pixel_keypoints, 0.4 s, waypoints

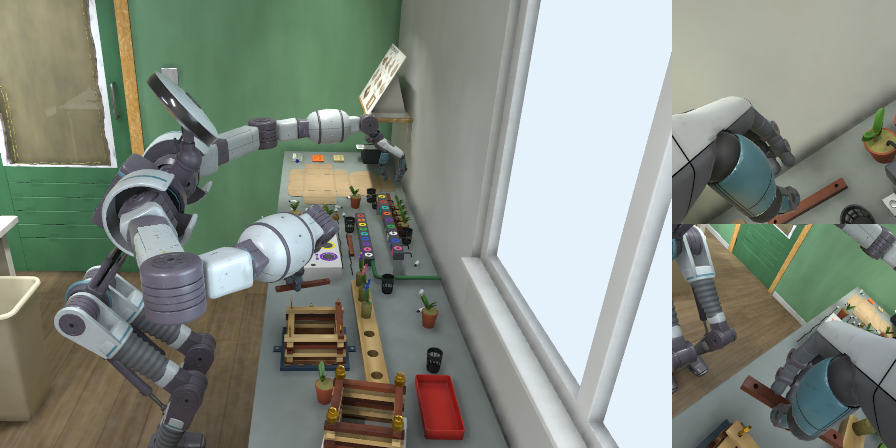R -115 163 1601, -2 91 42, -39 -40 83, 10, tips 21 42 153, 34 73 154, 9 72 154. L 240 -206 2466, -3 91 42, -100 -3 -1, 27, tips 21 -34 153, 34 -81 155, 9 -81 155. Base. Camera 976, 3 -91 -42

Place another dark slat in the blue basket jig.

R457529464459589470454586461t503524491i498489496m499488495 L556388500t500500500i500500500m500500500 B500500500
